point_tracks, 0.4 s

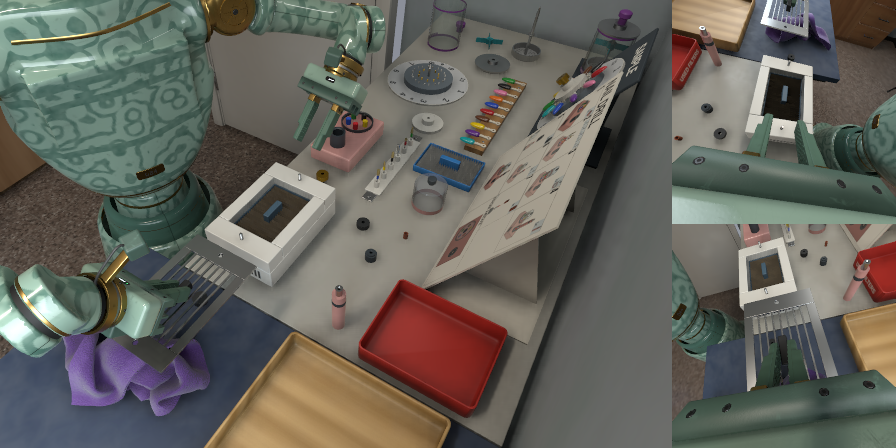R -226 94 694, 36 3 93, 85 40 -35, 11. L -48 -153 887, -44 89 13, -81 -46 35, 32. Base. Camera 725, 1 -66 -75
0: (106.7, 299.7, 0.582)
1: (166.3, 285.2, 0.699)
2: (182.8, 295.2, 0.689)
10: (337.9, 75.9, 0.871)
11: (297.0, 132.0, 0.896)
12: (319.8, 143.5, 0.878)
base: (0.000, 0.000, 0.000)

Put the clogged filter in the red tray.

0: (106.2, 299.2, 0.582)
1: (167.0, 285.3, 0.698)
2: (181.4, 294.0, 0.689)
10: (320.9, 88.1, 0.847)
11: (279.5, 145.4, 0.874)
12: (302.4, 157.5, 0.855)
